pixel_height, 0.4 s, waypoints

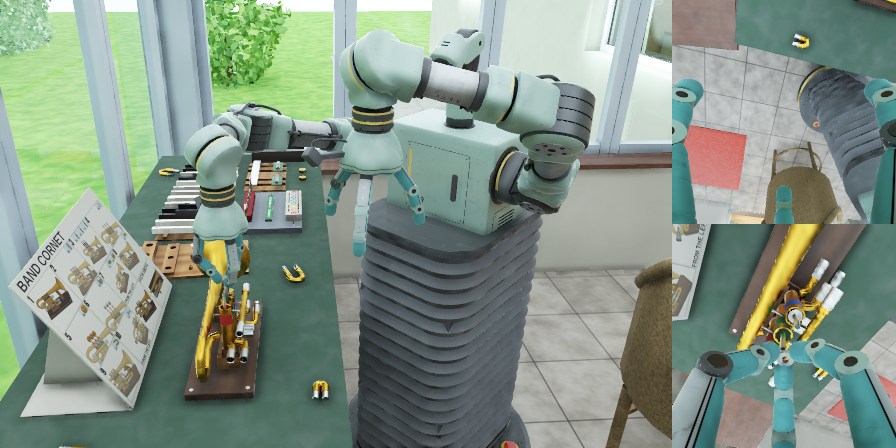R -203 539 920, 0 100 0, 100 0 6, 11, tips 0 -13 146, 12 7 146, -12 6 147. L 53 374 799, 0 100 0, -73 0 69, 142, tips 0 82 147, 71 -41 147, -71 -41 147. Base. Camera 735, 0 43 90, 100 0 0

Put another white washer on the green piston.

R223277192500500500489t500505498i495497498m507496496 L369222361500500500500 B500500500
